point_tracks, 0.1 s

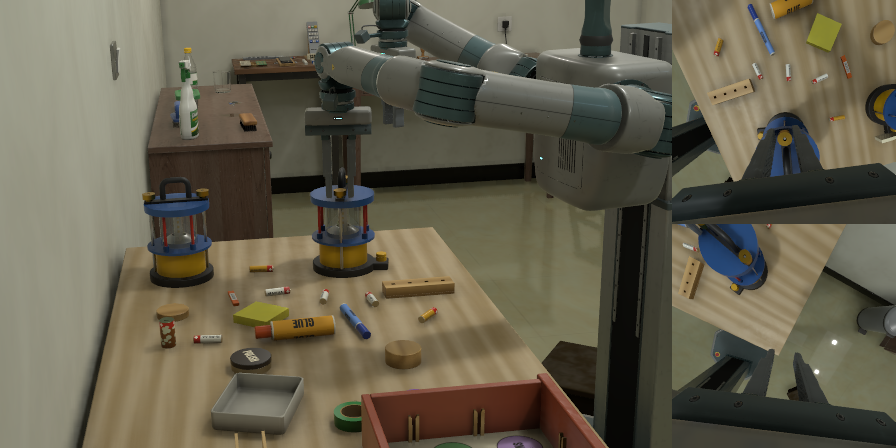R 130 -236 2178, 3 96 29, -44 -25 86, 35. L 8 -66 1922, 2 96 29, -100 2 3, 32. Base. Camera 688, -3 -96 -30
0: (391.9, 66.1, 2.143)
1: (398.4, 121.2, 2.154)
2: (386.5, 117.3, 2.202)
10: (337.6, 130.9, 1.886)
11: (326.1, 190.1, 1.922)
12: (351.9, 189.6, 1.921)
base: (0.000, 0.000, 0.000)

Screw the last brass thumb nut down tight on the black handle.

0: (391.8, 66.2, 2.143)
1: (398.4, 121.2, 2.154)
2: (386.5, 117.4, 2.202)
10: (339.3, 130.6, 1.888)
11: (330.3, 191.8, 1.909)
12: (351.2, 187.4, 1.937)
